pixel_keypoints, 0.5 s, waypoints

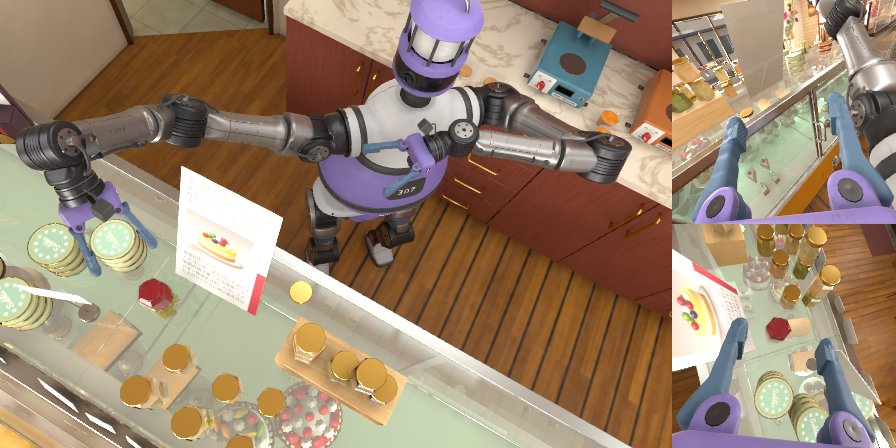R -371 51 809, 26 81 53, -84 46 -28, 85. L 93 -122 1045, -93 36 -13, -38 -87 32, 100. Camera 2248, 10 -38 -92

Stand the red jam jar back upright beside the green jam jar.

done
